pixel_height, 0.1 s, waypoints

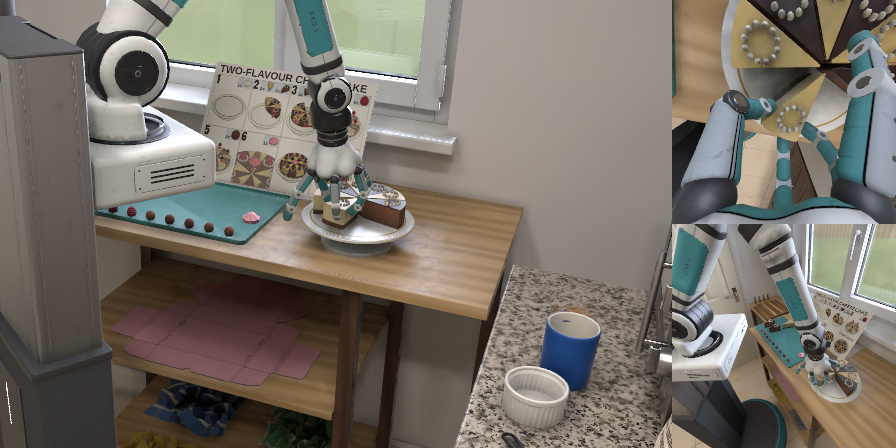R 41 620 1480, 12 98 16, 58 6 -81, 39, tips 0 -28 146, 98 -32 140, 17 23 146, -16 21 145, -98 -32 140. Base. Camera 727, 2 41 91, 100 -6 0

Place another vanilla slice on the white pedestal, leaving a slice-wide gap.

R336208101500499500486t500503500i500500500m498497499r501498499l500500500 B501500500
